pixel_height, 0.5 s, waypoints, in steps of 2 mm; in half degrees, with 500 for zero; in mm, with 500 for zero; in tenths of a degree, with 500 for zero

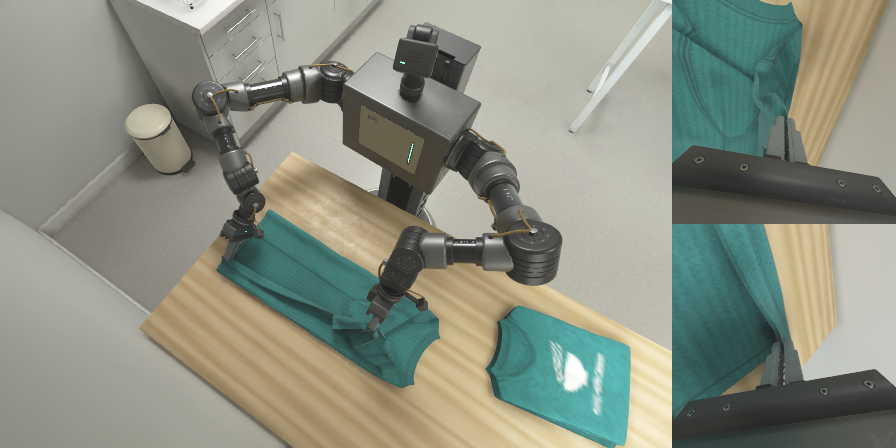R -356 1114 461, -41 65 -64, -39 -76 -52, 4. L 91 1017 224, -26 87 -41, -51 -49 -71, 2. Base. Camera 1937, -1 89 46, 100 1 0

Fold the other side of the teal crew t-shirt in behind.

R228255411499500501496 L371326461501500500502 B500500500
